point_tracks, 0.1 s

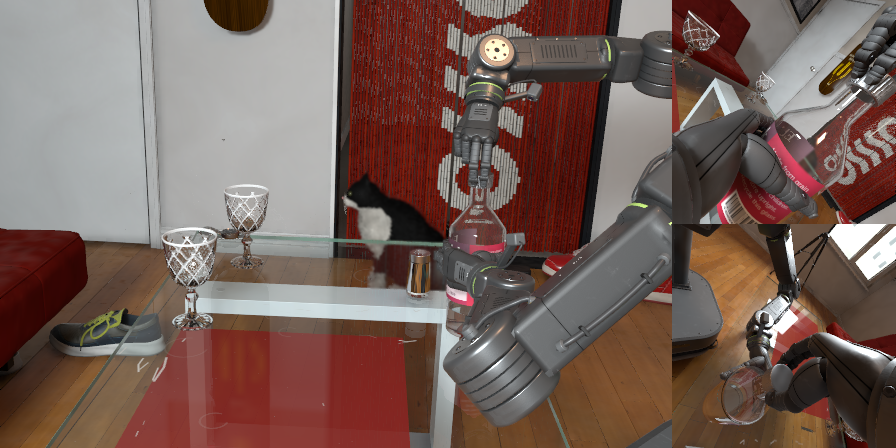R 235 -76 1245, -3 95 30, -32 28 -91, 32, tips 13 15 105, 20 60 106, 5 60 105, -9 36 47, -18 35 43. L 228 44 1281, 40 -20 89, 91 14 -38, 81, tips 14 17 101, 18 -86 105, 3 -83 106, -10 -82 103, -23 -81 89. Camera 933, 3 -95 -30
0: (486.8, 101.5, 1.209)
1: (482.5, 172.3, 1.269)
2: (477.9, 179.5, 1.222)
3: (0.013, 0.015, 0.105)
4: (0.020, 0.060, 0.106)
5: (0.005, 0.060, 0.105)
6: (-0.009, 0.036, 0.047)
7: (-0.018, 0.035, 0.043)
10: (452.7, 268.1, 1.174)
11: (502.2, 254.4, 1.262)
12: (442.9, 244.9, 1.301)
13: (0.014, 0.017, 0.101)
14: (0.018, -0.086, 0.105)
15: (0.003, -0.083, 0.106)
16: (-0.010, -0.082, 0.103)
17: (-0.023, -0.081, 0.089)

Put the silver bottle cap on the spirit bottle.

0: (486.4, 105.2, 1.211)
1: (482.6, 176.8, 1.263)
2: (477.1, 181.8, 1.231)
3: (0.014, 0.031, 0.102)
4: (0.019, 0.052, 0.104)
5: (0.006, 0.053, 0.103)
10: (452.6, 268.3, 1.175)
11: (499.9, 253.9, 1.264)
12: (445.0, 245.4, 1.300)
13: (0.010, -0.004, 0.105)
14: (0.016, -0.065, 0.108)
15: (0.004, -0.068, 0.105)
16: (-0.010, -0.074, 0.104)
17: (-0.023, -0.078, 0.090)
